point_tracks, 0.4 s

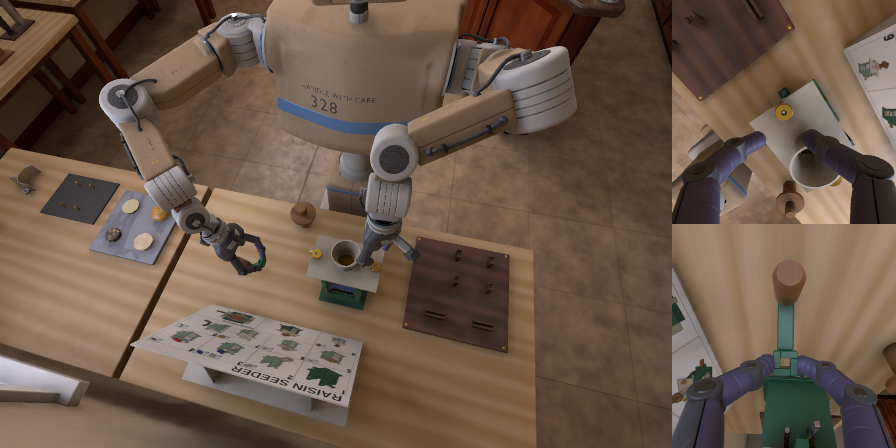R -203 101 907, 47 51 72, 23 -86 46, 15, tips 0 -15 145, 0 17 146. L 93 64 753, 4 47 88, -73 62 -29, 32, tips 0 25 146, 0 -24 147. Base. Camera 913, -4 -47 -88
0: (226.8, 239.2, 0.821)
1: (256.1, 267.1, 0.899)
2: (260.5, 255.1, 0.915)
3: (0.000, -0.015, 0.145)
4: (0.000, 0.017, 0.146)
10: (381.5, 227.1, 0.648)
11: (368.8, 259.9, 0.746)
12: (385.4, 244.5, 0.761)
13: (0.000, 0.025, 0.146)
14: (0.000, -0.024, 0.147)
base: (0.000, 0.000, 0.000)

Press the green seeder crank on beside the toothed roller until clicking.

0: (236.7, 233.7, 0.863)
1: (278.1, 255.7, 0.901)
2: (280.5, 248.8, 0.911)
3: (0.000, 0.019, 0.123)
4: (0.000, -0.032, 0.109)
10: (381.5, 227.2, 0.648)
11: (368.8, 260.0, 0.746)
12: (385.3, 244.6, 0.761)
13: (0.000, 0.024, 0.146)
14: (0.000, -0.025, 0.147)
base: (0.000, 0.000, -0.001)
